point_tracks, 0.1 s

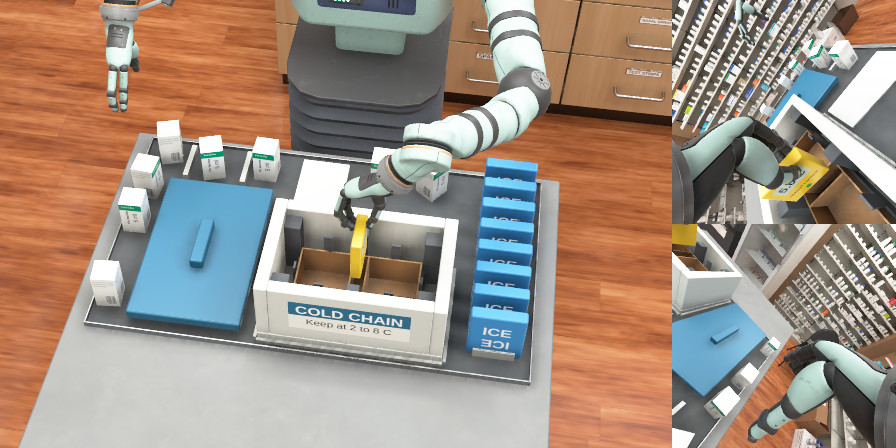R -358 -237 1929, 0 64 77, -15 76 -64, 81, tips 13 -10 103, 18 89 104, 3 90 105. L 40 -4 1822, -2 74 67, 99 12 -11, 13, tips 13 -26 104, 17 -51 106, 3 -52 105. Base. Camera 1579, 0 -65 -76
0: (116.7, 31.6, 1.838)
1: (135.0, 66.1, 1.961)
2: (119.1, 105.7, 1.897)
3: (0.013, -0.010, 0.103)
4: (0.018, 0.089, 0.104)
5: (0.003, 0.090, 0.105)
10: (362.5, 163.4, 1.742)
11: (369.8, 222.0, 1.820)
12: (349.5, 219.5, 1.824)
13: (0.013, -0.026, 0.104)
14: (0.017, -0.051, 0.106)
15: (0.003, -0.052, 0.105)
base: (0.000, 0.000, 0.000)

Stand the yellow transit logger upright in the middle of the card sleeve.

0: (116.9, 31.5, 1.838)
1: (135.1, 66.0, 1.961)
2: (119.3, 105.6, 1.897)
10: (362.9, 163.3, 1.743)
11: (365.9, 221.7, 1.822)
12: (353.4, 220.1, 1.824)
13: (0.014, -0.038, 0.101)
14: (0.017, -0.042, 0.102)
15: (0.003, -0.048, 0.103)
